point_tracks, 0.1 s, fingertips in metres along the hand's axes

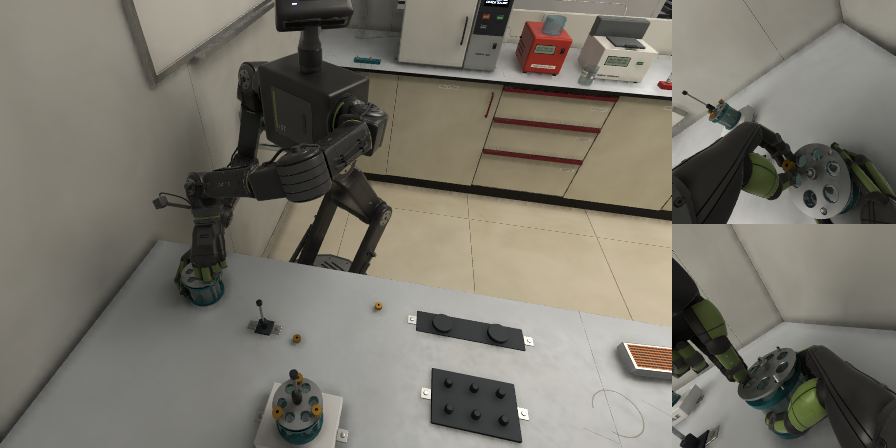R -346 158 973, 43 83 -35, -85 25 -46, 72, tips 15 10 125, 21 103 125, 4 90 126, -13 93 122, -27 93 108. L -313 126 915, -1 73 68, -11 -68 73, 11, tips 15 -34 124, 25 -59 125, 6 -59 125, -10 -43 56, -22 -42 51. Base. Camera 824, 1 -73 -69
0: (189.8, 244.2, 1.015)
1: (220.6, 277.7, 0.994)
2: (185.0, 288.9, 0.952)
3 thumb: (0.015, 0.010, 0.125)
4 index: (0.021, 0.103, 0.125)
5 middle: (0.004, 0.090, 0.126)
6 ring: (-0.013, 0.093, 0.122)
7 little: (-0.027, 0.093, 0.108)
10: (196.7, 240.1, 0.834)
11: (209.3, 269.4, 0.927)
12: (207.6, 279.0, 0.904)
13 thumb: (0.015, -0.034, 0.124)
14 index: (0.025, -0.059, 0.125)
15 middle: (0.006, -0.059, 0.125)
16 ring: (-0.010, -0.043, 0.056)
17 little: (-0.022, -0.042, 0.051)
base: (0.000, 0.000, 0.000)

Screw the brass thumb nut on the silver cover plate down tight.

0: (189.8, 244.2, 1.014)
1: (217.9, 278.7, 0.991)
2: (188.2, 288.1, 0.955)
3 thumb: (0.013, 0.036, 0.122)
4 index: (0.022, 0.092, 0.128)
5 middle: (0.004, 0.082, 0.125)
6 ring: (-0.012, 0.089, 0.123)
10: (197.0, 240.3, 0.834)
11: (209.6, 268.4, 0.929)
12: (207.6, 280.2, 0.902)
13 thumb: (0.015, -0.030, 0.124)
14 index: (0.025, -0.065, 0.125)
15 middle: (0.006, -0.064, 0.125)
17 little: (-0.021, -0.042, 0.052)
